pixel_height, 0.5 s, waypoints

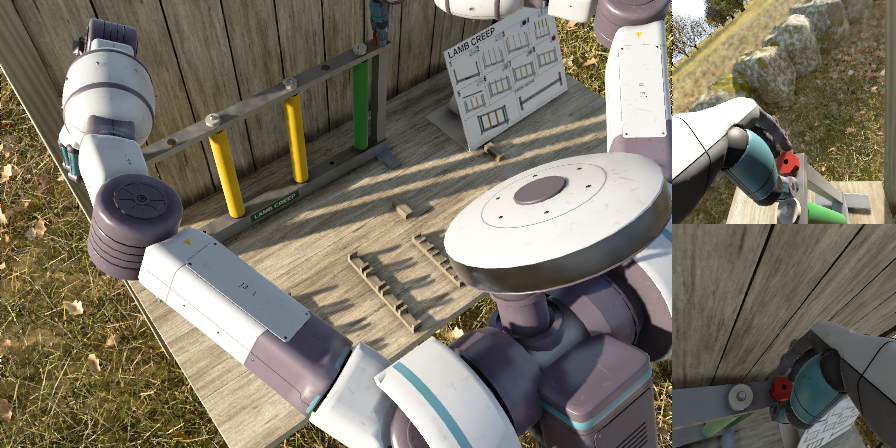R 76 921 1272, 0 100 0, -1 0 100, 41, tips 21 27 153, 33 88 154, 9 88 154. L -509 920 858, 1 100 0, 50 -1 87, 41, tips 21 -28 153, 33 -88 155, 8 -88 154. Base. Camera 1326, -3 80 60, 100 4 0

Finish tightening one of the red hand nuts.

R380030404500500500494t500499500i500496500m500495500 L099164405500500500500t500500500i501499500 B500500500
